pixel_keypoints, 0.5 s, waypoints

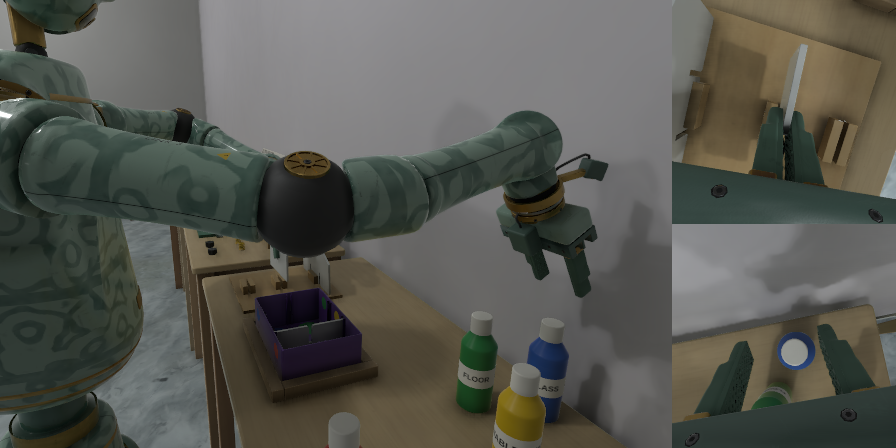R 315 76 583, 45 79 40, 39 23 -89, 56. L -141 73 1035, 13 99 -5, -90 10 -42, 4. Base. Camera 438, 1 -97 -26

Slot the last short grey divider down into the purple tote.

R699476499 L434464387445542400451539405 B500500500
